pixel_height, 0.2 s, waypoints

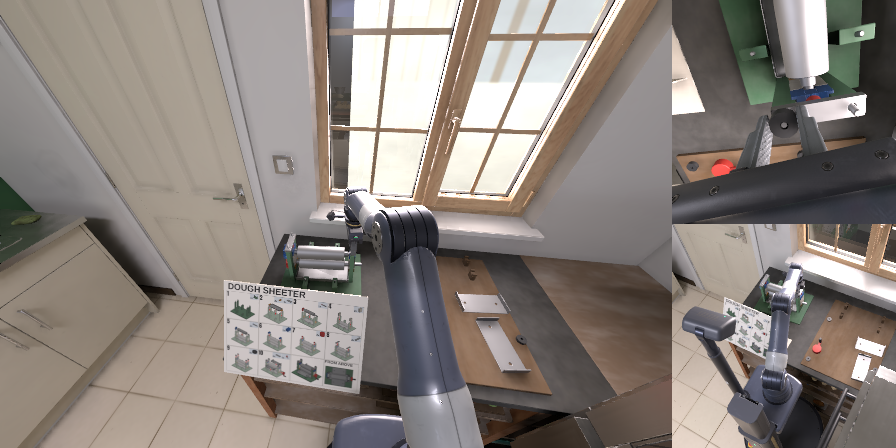R 64 594 612, -1 100 0, -5 0 100, 29. Base. Camera 798, 0 61 79, 100 0 0

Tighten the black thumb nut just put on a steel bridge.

R352248204499554500494
